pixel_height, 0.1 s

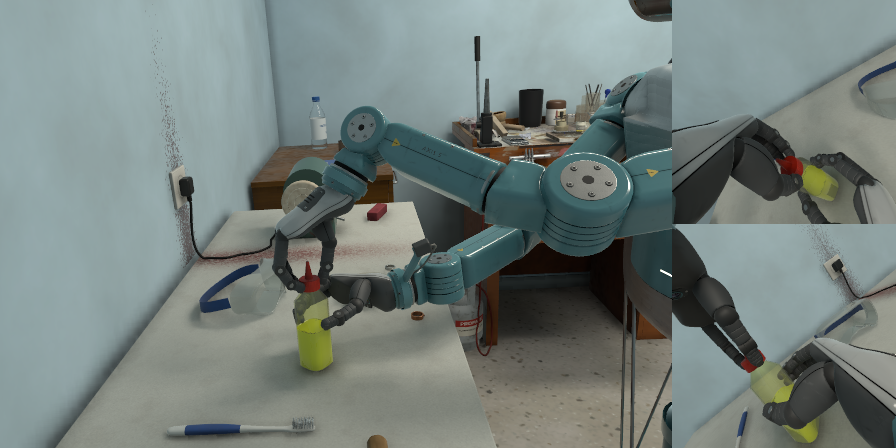R -60 376 718, -64 16 -76, -77 -4 64, 38, tips 16 19 124, 20 72 125, 5 71 125. L -63 314 713, 0 100 -1, 92 1 39, 21, tips 16 -25 124, 24 -62 125, 6 -61 125. Camera 453, -2 31 95, 100 7 0

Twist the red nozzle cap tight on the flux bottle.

R313316076500500500485t502529492i501481495m500490497 L306280136500544499484t501473491i498514495m499513494
